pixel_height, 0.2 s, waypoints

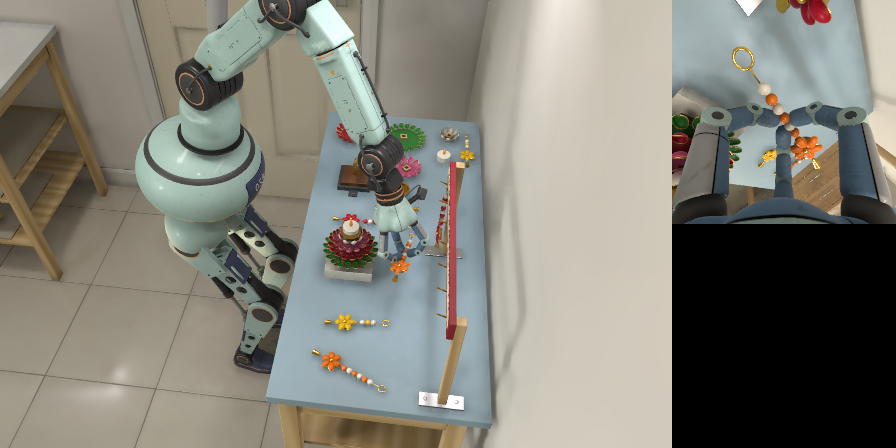R 146 1055 882, 24 93 -27, 19 -32 -93, 11, tips 0 -14 131, 13 7 132, -11 6 131. Base. Camera 1145, 0 73 68, 100 1 0

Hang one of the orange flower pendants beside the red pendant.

R404251124493519471489t500501499i495498497m503500499
